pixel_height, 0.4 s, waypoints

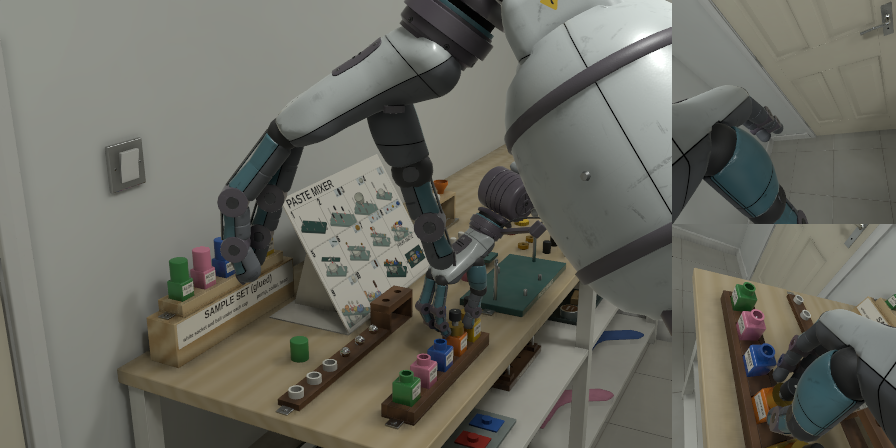R 199 650 1391, 0 100 0, -93 0 -36, 32, tips 21 32 154, 34 84 155, 9 85 154. L 1 215 594, 0 100 0, 100 0 -3, 119, tips 21 14 152, 30 -130 154, 6 -130 154. Base. Camera 733, -1 31 95, 100 3 0

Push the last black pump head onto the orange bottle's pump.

R455321083500500500479t500502499i500494500m500492500 L344248518 B500500500
